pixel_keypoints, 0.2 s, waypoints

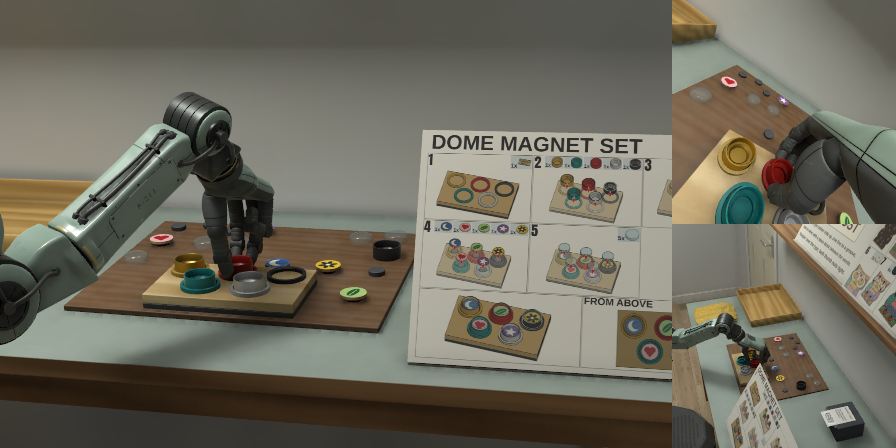R -146 50 1625, 3 95 32, 35 -31 88, 36, tips 20 27 148, 31 81 150, 8 83 150, -14 52 67. Base. Camera 622, -3 -95 -32

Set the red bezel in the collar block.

R394432500393558504406544496t500501500i500500500m500500500r500500500 B501500500
